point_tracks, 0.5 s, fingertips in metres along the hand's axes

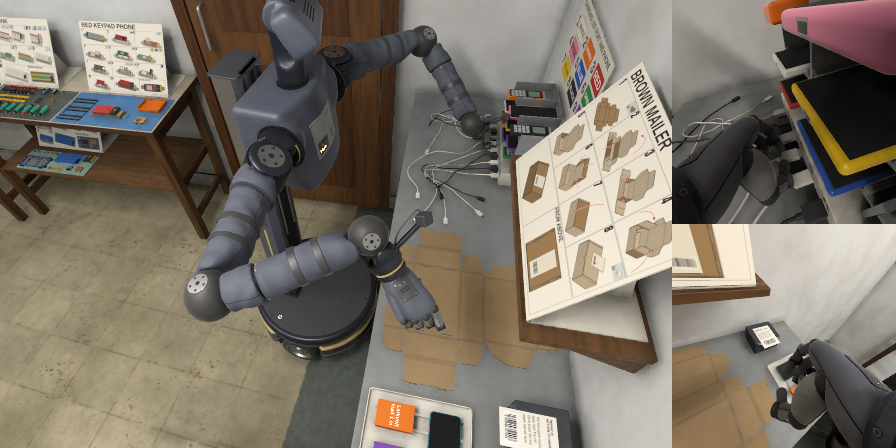R 186 176 820, 37 47 80, 41 69 -60, 13, tips 17 28 106, 17 67 108, 6 43 74, -10 40 66, -22 39 60. L 567 -295 1503, 49 59 64, -17 79 -59, 3, tips 16 -34 106, 18 -59 109, 6 -45 63, -11 -43 55, -22 -42 50. Base. Camera 1804, -6 -63 -77
0: (414.6, 290.2, 0.724)
1: (423.1, 303.9, 0.829)
2: (432.0, 317.1, 0.810)
3 thumb: (0.017, 0.028, 0.106)
4 index: (0.017, 0.067, 0.108)
5 middle: (0.006, 0.043, 0.074)
6 ring: (-0.010, 0.040, 0.066)
7 little: (-0.022, 0.039, 0.060)
10: (480.0, 118.7, 1.426)
11: (488.7, 145.3, 1.496)
12: (488.3, 141.0, 1.510)
13 thumb: (0.016, -0.034, 0.106)
14 index: (0.018, -0.059, 0.109)
15 middle: (0.006, -0.045, 0.063)
16 ring: (-0.011, -0.043, 0.055)
17 little: (-0.022, -0.042, 0.050)
base: (0.000, 0.000, 0.000)

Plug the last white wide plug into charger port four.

0: (415.1, 290.4, 0.724)
1: (423.4, 304.0, 0.830)
2: (432.5, 317.3, 0.810)
3 thumb: (0.017, 0.027, 0.106)
4 index: (0.017, 0.068, 0.107)
7 little: (-0.021, 0.039, 0.060)
10: (482.3, 118.8, 1.424)
11: (491.0, 145.6, 1.494)
12: (490.7, 142.1, 1.506)
13 thumb: (0.020, -0.054, 0.094)
14 index: (0.023, -0.039, 0.095)
16 ring: (-0.011, -0.044, 0.055)
17 little: (-0.021, -0.042, 0.050)
base: (0.000, 0.000, 0.001)
